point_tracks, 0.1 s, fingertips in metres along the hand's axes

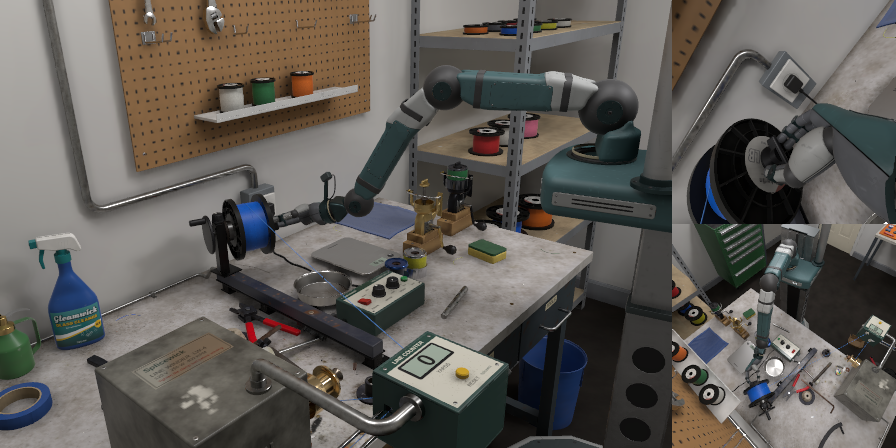R -163 -8 1577, -95 25 -21, -19 9 98, 39, tips 15 19 124, 21 73 125, 4 73 125. Base. Camera 1546, -3 -93 -37
0: (316.7, 208.9, 1.602)
1: (274.6, 218.8, 1.548)
2: (272.5, 220.9, 1.605)
3 thumb: (0.015, 0.019, 0.124)
4 index: (0.021, 0.073, 0.125)
5 middle: (0.004, 0.073, 0.125)
base: (0.000, 0.000, 0.000)

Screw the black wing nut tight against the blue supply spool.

0: (316.8, 208.9, 1.602)
1: (274.8, 218.8, 1.547)
2: (272.7, 220.9, 1.607)
3 thumb: (0.015, 0.019, 0.125)
4 index: (0.021, 0.075, 0.126)
5 middle: (0.004, 0.075, 0.125)
